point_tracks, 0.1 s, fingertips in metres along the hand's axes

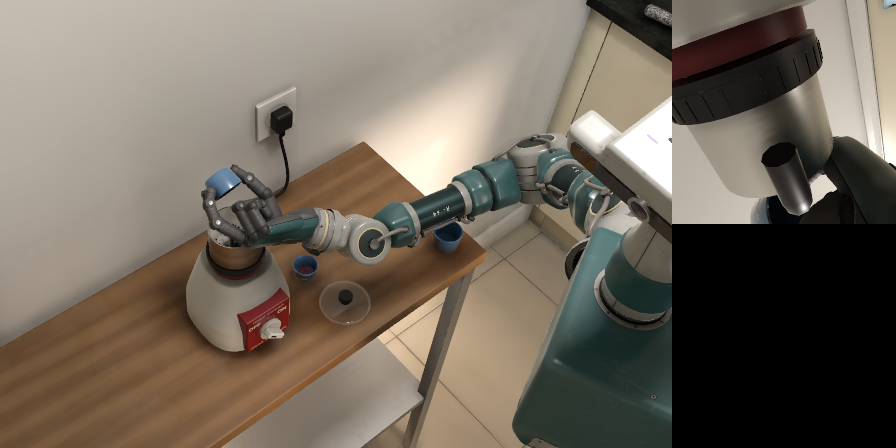R -158 -54 1197, -64 -75 -17, -62 63 -46, 37, tips 16 19 124, 24 72 125, 6 72 125, -10 43 56, -22 42 51. Base. Camera 2074, 6 -62 -78
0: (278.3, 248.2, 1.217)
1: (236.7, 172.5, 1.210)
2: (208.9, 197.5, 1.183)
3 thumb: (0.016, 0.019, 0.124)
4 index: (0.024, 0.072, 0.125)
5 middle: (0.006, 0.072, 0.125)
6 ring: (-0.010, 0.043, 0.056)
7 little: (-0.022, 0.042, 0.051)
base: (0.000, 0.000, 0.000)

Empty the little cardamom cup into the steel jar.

0: (277.6, 248.1, 1.217)
1: (233.4, 174.9, 1.204)
2: (212.5, 193.7, 1.184)
3 thumb: (0.017, 0.040, 0.119)
4 index: (0.023, 0.062, 0.123)
5 middle: (0.006, 0.063, 0.122)
7 little: (-0.021, 0.041, 0.051)
